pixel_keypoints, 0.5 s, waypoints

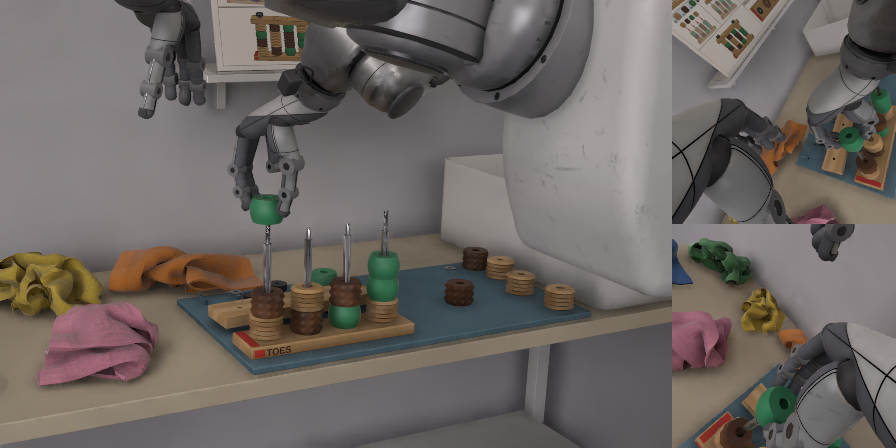R -85 -28 1238, -3 96 26, -74 -20 64, 34, tips 14 24 134, 26 75 135, 7 75 135, -11 46 60. L -183 -140 1145, -3 97 25, -21 24 -95, 104, tips 9 10 133, 25 -112 135, 6 -113 135, -11 -113 131. Base. Camera 1288, 3 -97 -25

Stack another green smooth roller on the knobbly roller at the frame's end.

R432369508441517513420507504t500516497i499492498m500493498r500499500 L337153500 B500500500
